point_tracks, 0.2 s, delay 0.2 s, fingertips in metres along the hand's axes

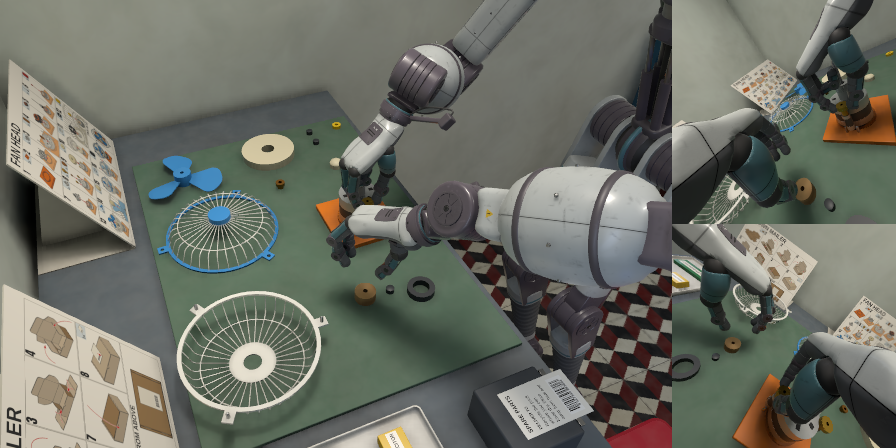R 63 -48 1137, 3 74 67, -89 33 -32, 5, tips 23 39 153, 24 75 154, 9 54 84. L 52 67 1017, -17 66 73, 89 42 -17, 44, tips 21 -26 153, 34 -90 154, 9 -90 154. Base. Camera 844, -2 -73 -68
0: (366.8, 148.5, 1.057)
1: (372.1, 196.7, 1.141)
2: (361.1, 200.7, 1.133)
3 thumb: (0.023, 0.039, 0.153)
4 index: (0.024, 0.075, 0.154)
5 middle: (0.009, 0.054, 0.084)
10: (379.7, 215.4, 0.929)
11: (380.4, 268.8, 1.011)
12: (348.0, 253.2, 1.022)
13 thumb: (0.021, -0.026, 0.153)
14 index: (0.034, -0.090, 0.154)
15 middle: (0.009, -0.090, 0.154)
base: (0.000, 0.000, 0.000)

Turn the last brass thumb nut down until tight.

0: (367.2, 148.4, 1.056)
1: (371.5, 198.4, 1.137)
2: (361.4, 198.7, 1.137)
4 index: (0.024, 0.074, 0.154)
10: (379.5, 215.7, 0.929)
11: (380.3, 269.0, 1.011)
12: (347.9, 253.5, 1.022)
